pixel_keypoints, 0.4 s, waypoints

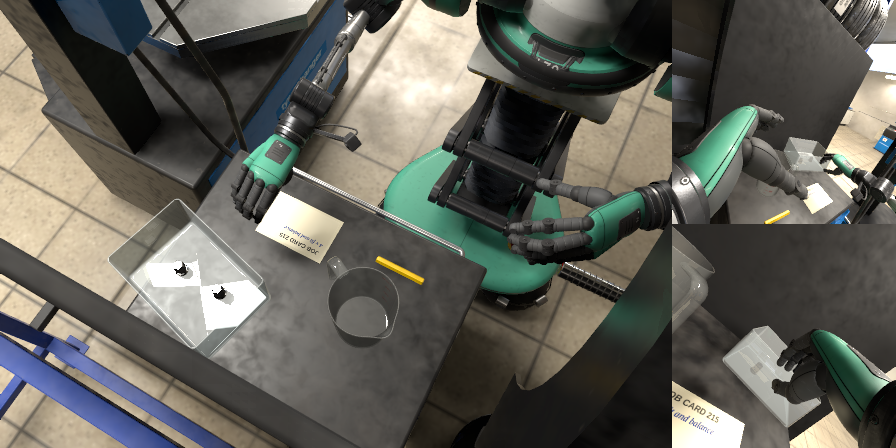R -137 -23 1053, -38 74 56, -32 46 -83, 20, tips 15 29 125, 21 64 125, 4 65 125, -13 65 122, -28 67 109. L 269 -23 795, -83 -18 52, 52 -58 63, 96, tips 15 12 123, 21 -106 124, 4 -106 125, -13 -107 122, -28 -104 102. Camera 1826, -3 -39 -92

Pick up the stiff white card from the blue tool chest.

R466415533465479542457495552t500500500i500500500m500500500l500500500 L789497500
